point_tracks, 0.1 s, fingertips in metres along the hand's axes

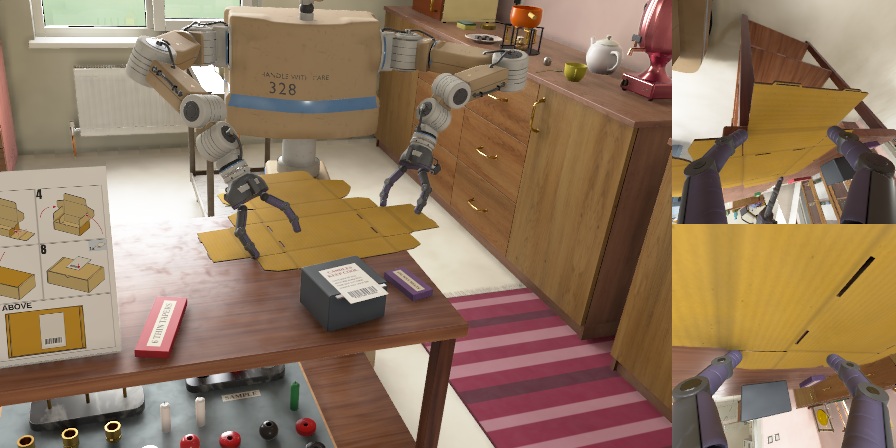R -128 32 1429, 50 86 8, 70 -45 56, 99, tips 0 -57 146, 0 58 147. L 153 -48 1637, -36 93 -11, 67 18 -72, 93, tips 0 59 146, 0 -51 147. Base. Camera 1497, 6 -89 -44
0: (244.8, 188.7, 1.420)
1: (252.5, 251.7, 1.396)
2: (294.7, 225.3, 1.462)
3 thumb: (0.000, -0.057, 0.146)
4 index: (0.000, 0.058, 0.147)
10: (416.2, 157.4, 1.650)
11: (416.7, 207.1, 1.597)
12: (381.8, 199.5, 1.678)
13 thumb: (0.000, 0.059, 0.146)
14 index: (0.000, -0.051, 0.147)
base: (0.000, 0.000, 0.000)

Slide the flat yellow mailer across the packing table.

0: (256.7, 189.8, 1.430)
1: (268.9, 251.5, 1.406)
2: (307.3, 223.6, 1.474)
3 thumb: (0.000, -0.055, 0.146)
4 index: (0.000, 0.058, 0.146)
10: (426.5, 156.4, 1.658)
11: (428.3, 206.1, 1.609)
12: (394.2, 199.3, 1.684)
14 index: (0.000, -0.045, 0.147)
